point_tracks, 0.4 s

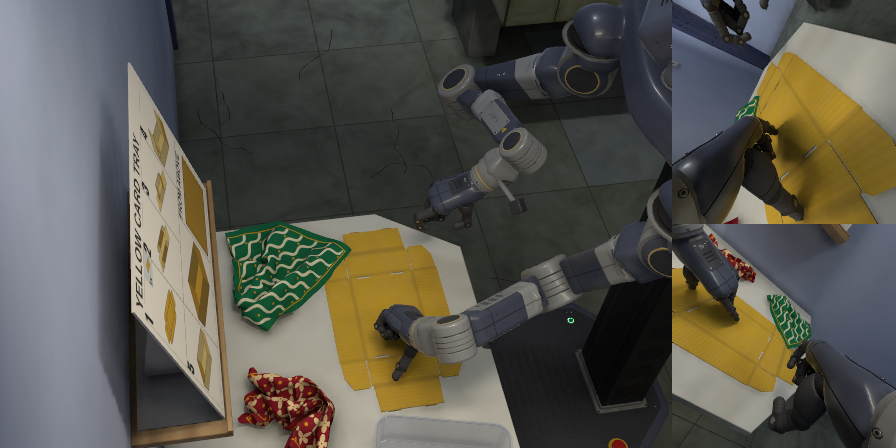R 205 11 1779, -15 63 76, -98 3 -21, 29, tips 16 16 107, 16 78 108, 6 44 74, -10 40 66, -22 39 60. L 107 231 1699, -39 62 68, 18 78 -60, 77, tips 7 16 121, 10 -109 122, 6 -44 75, -10 -40 67, -22 -39 60. Base. Camera 1484, 1 -62 -79
0: (453.8, 188.8, 1.688)
1: (450.5, 228.3, 1.785)
2: (426.8, 229.1, 1.774)
3: (0.016, 0.016, 0.107)
4: (0.016, 0.078, 0.108)
5: (0.006, 0.044, 0.074)
6: (-0.010, 0.040, 0.066)
7: (-0.022, 0.039, 0.060)
10: (420.3, 310.1, 1.617)
11: (397.2, 367.7, 1.669)
12: (386.0, 323.5, 1.728)
13: (0.007, 0.016, 0.121)
14: (0.010, -0.109, 0.122)
15: (0.006, -0.044, 0.075)
16: (-0.010, -0.040, 0.067)
17: (-0.022, -0.039, 0.060)
base: (0.000, 0.000, 0.000)

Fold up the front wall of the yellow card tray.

0: (453.6, 189.1, 1.687)
1: (450.4, 228.6, 1.784)
2: (426.7, 229.4, 1.773)
3: (0.016, 0.016, 0.106)
7: (-0.021, 0.039, 0.060)
10: (421.5, 293.8, 1.657)
11: (400.7, 348.7, 1.713)
12: (391.6, 312.6, 1.766)
13: (0.032, 0.007, 0.125)
14: (0.024, -0.094, 0.127)
15: (0.006, -0.043, 0.075)
17: (-0.021, -0.038, 0.060)
base: (0.000, 0.000, 0.001)
